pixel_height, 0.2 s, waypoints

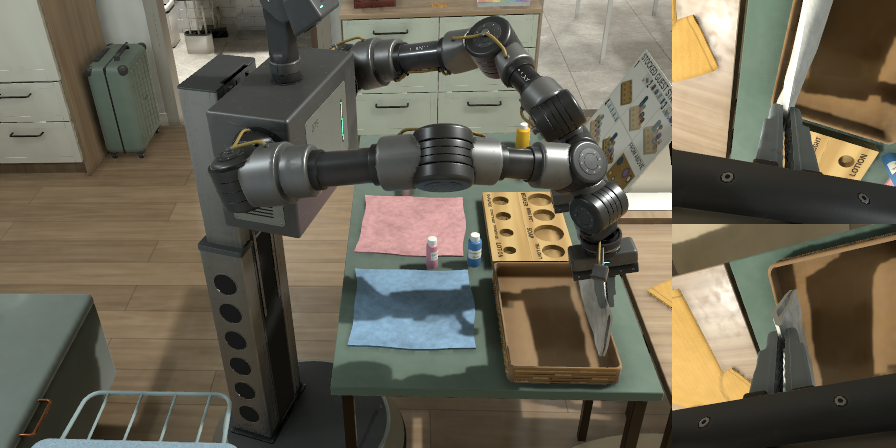R 443 916 1057, 19 98 -2, -98 19 8, 4. L 461 916 1273, 19 98 -2, -98 19 8, 4. Base. Camera 1081, -3 56 83, 100 6 0

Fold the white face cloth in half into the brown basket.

R606305153500500498498 L584237153500500498496 B500500500
